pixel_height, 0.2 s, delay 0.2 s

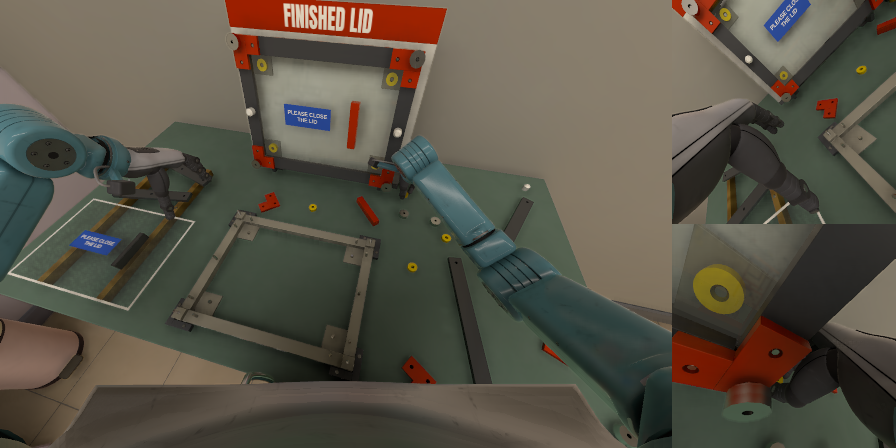R 205 486 455, 0 100 0, 59 0 81, 15, tips 15 30 124, 24 60 125, 6 61 125. L -319 360 332, 0 100 0, -30 0 -95, 96, tips 15 12 123, 21 -106 124, 4 -106 125. Base. Head 0 55. Camera 501, 0 82 57, 100 0 0

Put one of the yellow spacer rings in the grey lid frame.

R413190031500500500485t501507498i499495499m500499499 L188193141 E501500
